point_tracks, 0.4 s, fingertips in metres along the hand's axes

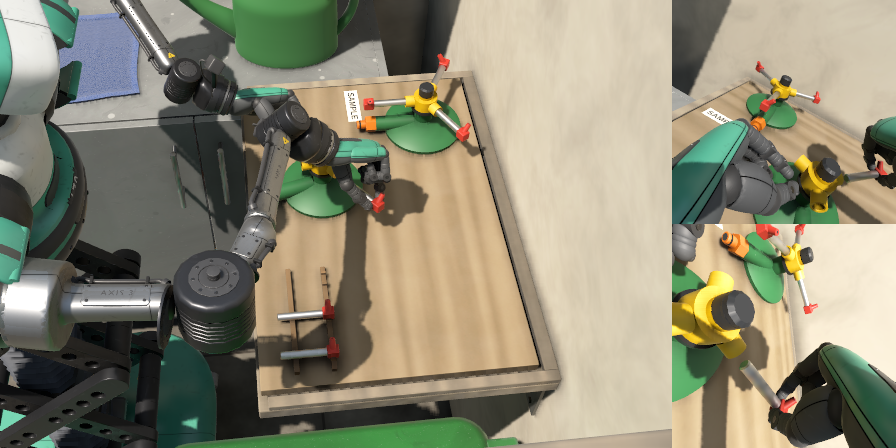R 59 -42 1400, 36 82 46, 72 -55 42, 3, tips 15 34 124, 16 59 125, 6 45 62, -10 42 56, -22 41 51. L -58 -140 1477, 59 80 3, -72 55 -42, 0, tips 16 -38 125, 16 -56 126, 6 -43 75, -10 -40 66, -21 -39 59. Base. Camera 1191, 1 -60 -80
0: (345.7, 132.7, 1.345)
1: (366.9, 201.0, 1.395)
2: (377.1, 193.3, 1.404)
3 thumb: (0.015, 0.034, 0.124)
4 index: (0.016, 0.059, 0.125)
5 middle: (0.006, 0.045, 0.062)
6 ring: (-0.010, 0.042, 0.056)
7 little: (-0.022, 0.041, 0.051)
10: (258.8, 83.1, 1.474)
11: (296.6, 143.4, 1.473)
12: (305.4, 137.4, 1.481)
13 thumb: (0.016, -0.038, 0.125)
14 index: (0.016, -0.056, 0.126)
15 middle: (0.006, -0.043, 0.075)
16 ring: (-0.010, -0.040, 0.066)
17 little: (-0.021, -0.039, 0.059)
base: (0.000, 0.000, 0.000)

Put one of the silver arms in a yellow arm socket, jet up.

0: (346.6, 130.3, 1.352)
1: (364.2, 199.3, 1.402)
2: (373.1, 193.1, 1.411)
3 thumb: (0.017, 0.052, 0.117)
4 index: (0.019, 0.041, 0.118)
6 ring: (-0.010, 0.044, 0.055)
7 little: (-0.021, 0.041, 0.051)
10: (261.4, 86.5, 1.474)
11: (299.5, 146.6, 1.472)
12: (308.2, 140.5, 1.480)
13 thumb: (0.015, -0.038, 0.125)
14 index: (0.016, -0.055, 0.126)
15 middle: (0.006, -0.044, 0.075)
16 ring: (-0.010, -0.041, 0.066)
